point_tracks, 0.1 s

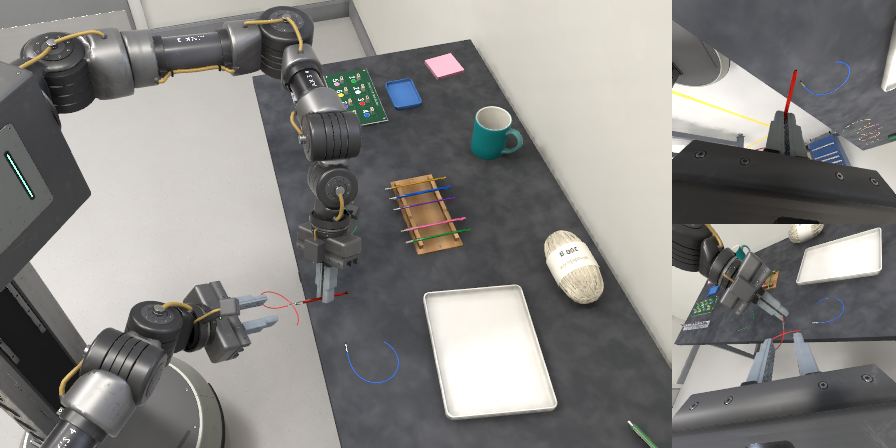R -116 140 1043, 65 -6 76, 49 80 -35, 28. L -19 124 1153, -6 93 36, 74 29 -61, 3. Camera 1081, -3 -62 -78
0: (202.2, 323.5, 0.952)
1: (256.0, 297.7, 1.051)
2: (269.3, 322.9, 1.034)
10: (328.3, 230.4, 1.109)
11: (329.2, 295.5, 1.145)
12: (319.6, 290.8, 1.160)

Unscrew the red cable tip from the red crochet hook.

0: (202.2, 323.5, 0.952)
1: (260.4, 295.4, 1.044)
2: (265.2, 325.1, 1.041)
10: (328.4, 230.2, 1.109)
11: (328.6, 295.0, 1.147)
12: (320.3, 290.9, 1.159)
